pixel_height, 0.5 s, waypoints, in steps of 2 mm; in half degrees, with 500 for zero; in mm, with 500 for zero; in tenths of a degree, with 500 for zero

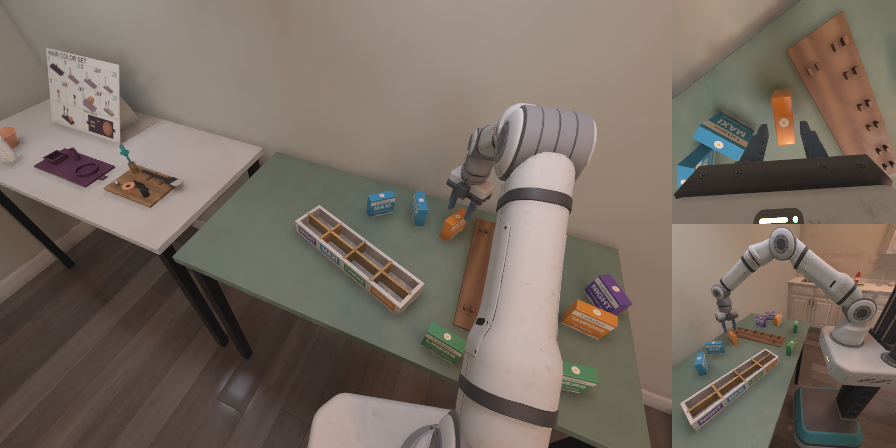R 359 666 662, 0 100 1, 62 0 -78, 45. Base. Camera 1588, 0 74 67, 100 0 0

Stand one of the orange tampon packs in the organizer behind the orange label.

R457217444500498501490 B500500500
